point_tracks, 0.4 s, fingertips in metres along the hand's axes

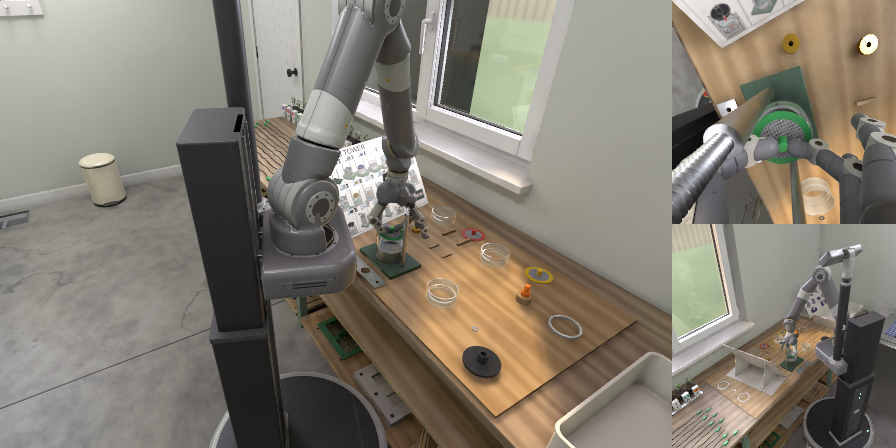R 172 20 1210, 0 85 53, 99 -9 15, 7, tips 0 -18 157, 30 94 177, 0 13 160, -30 94 177. Base. Camera 780, 0 -85 -53
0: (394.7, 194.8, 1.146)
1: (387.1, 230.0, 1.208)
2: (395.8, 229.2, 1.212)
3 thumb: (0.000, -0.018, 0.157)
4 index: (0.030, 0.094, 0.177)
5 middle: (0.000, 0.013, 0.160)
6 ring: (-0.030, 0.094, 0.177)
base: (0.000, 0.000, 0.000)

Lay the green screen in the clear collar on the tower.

0: (394.6, 197.0, 1.149)
1: (388.3, 231.9, 1.211)
2: (394.6, 231.3, 1.214)
3 thumb: (0.000, -0.012, 0.154)
5 middle: (0.000, 0.003, 0.155)
6 ring: (-0.030, 0.095, 0.176)
